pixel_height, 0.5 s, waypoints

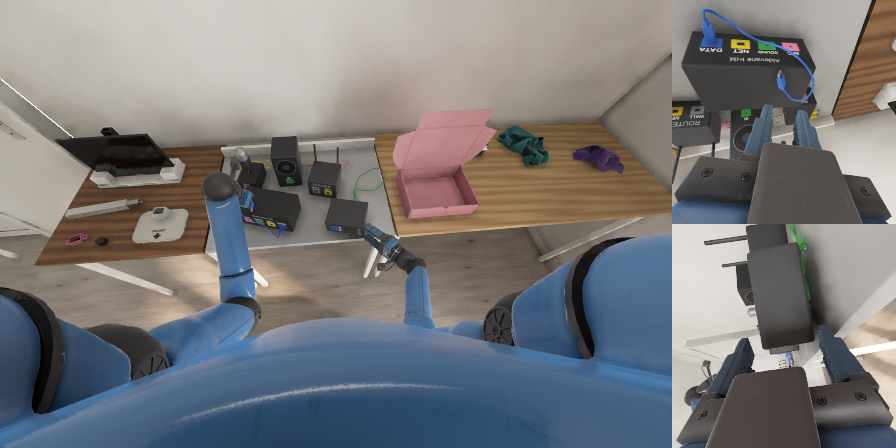R 129 801 413, -71 11 70, 12 99 -3, 80. L -320 630 450, -16 88 46, -94 -27 19, 28. Base. Camera 860, 0 87 49, 100 0 0

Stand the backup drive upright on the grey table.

R361227055500500500500 L242199230 B500500500
